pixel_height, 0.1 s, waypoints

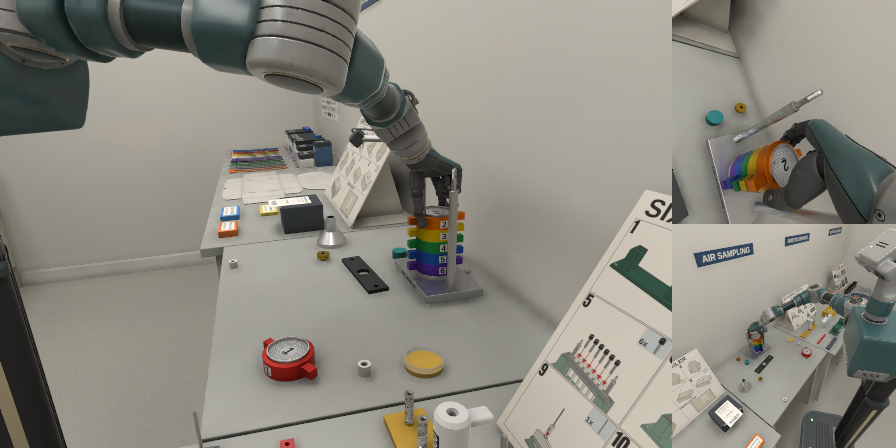R 176 252 798, 13 98 -12, 69 -1 72, 71, tips 16 2 124, 24 88 125, 6 88 126, -10 42 56, -22 42 51. Base. Camera 388, -2 31 95, 100 5 0

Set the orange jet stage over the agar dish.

R435213138500501501501t500501500i500502500m500502500r500500500l501499501 B500500500
